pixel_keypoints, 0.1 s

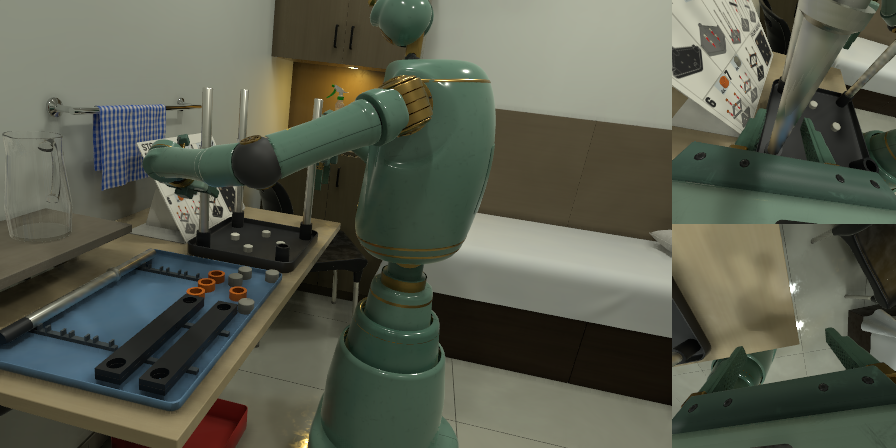R -50 -143 1577, -11 95 29, 19 -27 95, 110. L -343 -85 1163, 13 24 96, 97 17 -17, 49. Base. Camera 1231, 11 -95 -29

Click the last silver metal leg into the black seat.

R489388500 L346426491379453492355447492 B500500500
